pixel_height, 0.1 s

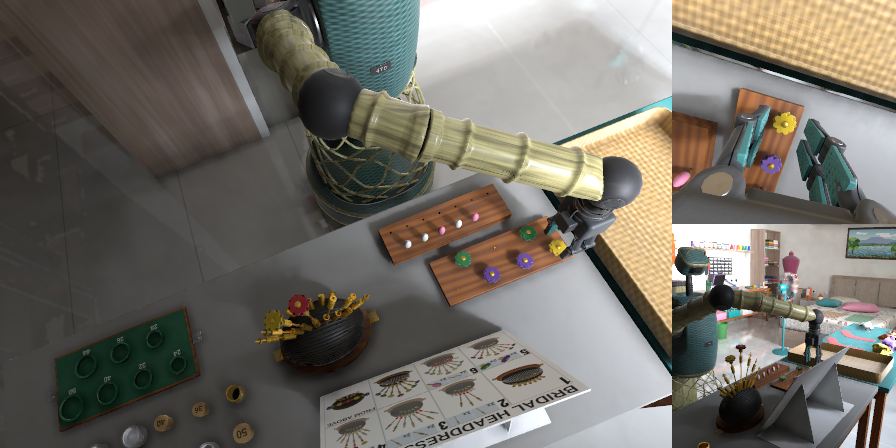R 368 922 375, 1 100 0, 35 0 -94, 48. Base. Camera 1001, -12 90 43, 99 13 0

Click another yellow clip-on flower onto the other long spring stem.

R562242059 B500500500
